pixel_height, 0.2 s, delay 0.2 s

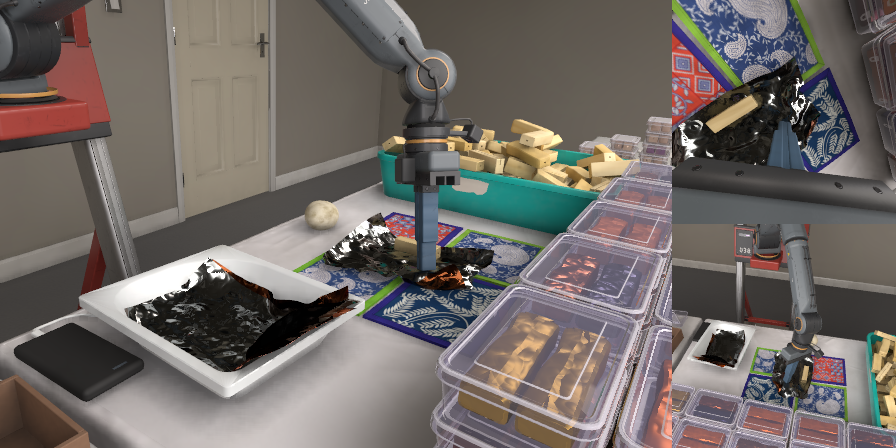R 151 323 734, 6 97 -24, 24 -25 -94, 0. Camera 352, 1 34 94, 100 -4 0

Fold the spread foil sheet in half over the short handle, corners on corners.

R425263024500500500501
